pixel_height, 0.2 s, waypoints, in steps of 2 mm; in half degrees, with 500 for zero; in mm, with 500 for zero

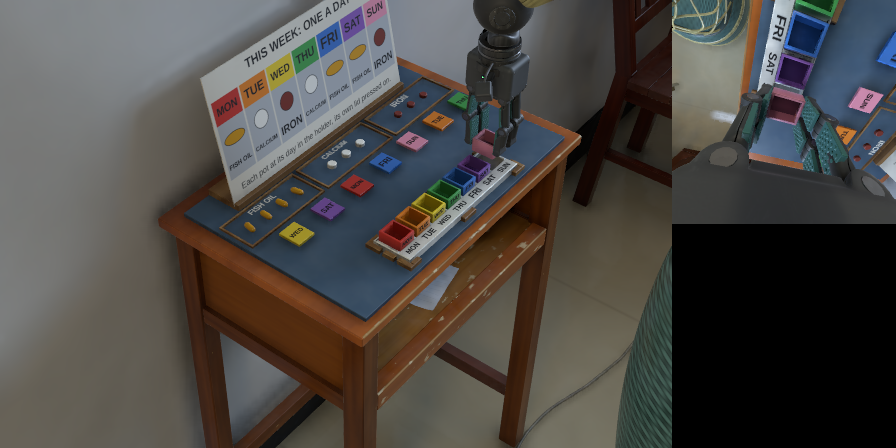R 230 1059 1404, 0 100 0, -77 0 64, 39. Camera 1929, -1 66 75, 100 1 0

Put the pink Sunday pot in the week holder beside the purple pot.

R489142426500499500492
